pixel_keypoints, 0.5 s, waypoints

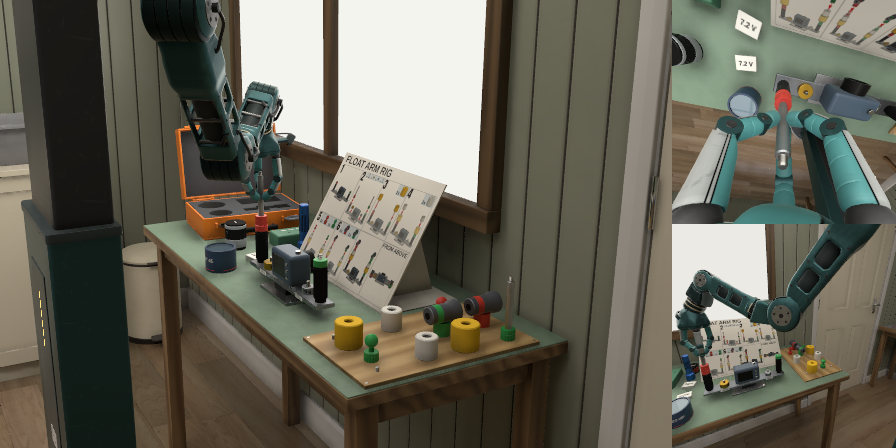R -176 -70 1902, 0 97 26, 21 26 -94, 8, tips 0 -14 152, 10 6 152, -10 6 152. Base. Camera 635, 0 -96 -27

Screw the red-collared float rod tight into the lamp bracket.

R423377500424451499424454502t500514492i481489487m518489487 B500500500
